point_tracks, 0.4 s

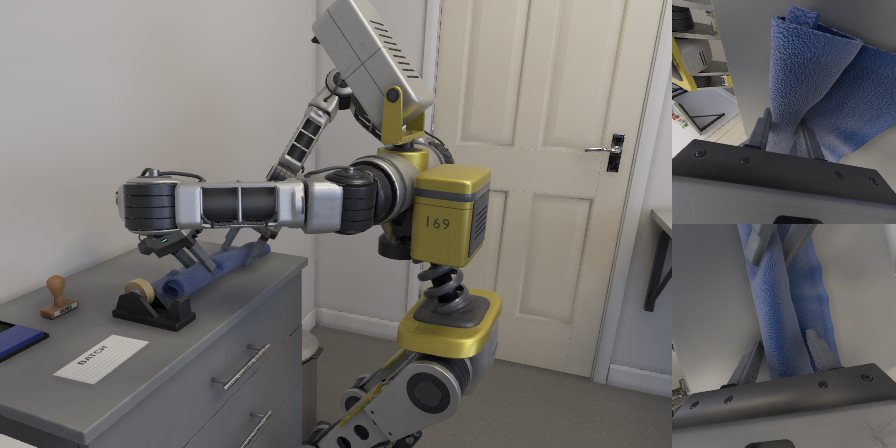R -236 71 1157, -51 86 3, -82 -50 27, 60. L -291 97 1062, 54 73 42, -81 30 50, 32. Base. Camera 437, 2 -96 -28
0: (261.8, 209.7, 1.153)
1: (249.3, 261.5, 1.146)
2: (223.6, 244.1, 1.168)
10: (165.1, 227.4, 1.011)
11: (194.7, 270.1, 1.074)
12: (210.4, 264.1, 1.049)
base: (0.000, 0.000, 0.000)

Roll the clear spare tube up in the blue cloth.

0: (268.9, 214.4, 1.146)
1: (246.7, 262.3, 1.148)
2: (225.3, 241.2, 1.161)
10: (158.6, 230.7, 1.024)
11: (196.5, 270.7, 1.074)
12: (208.3, 261.4, 1.051)
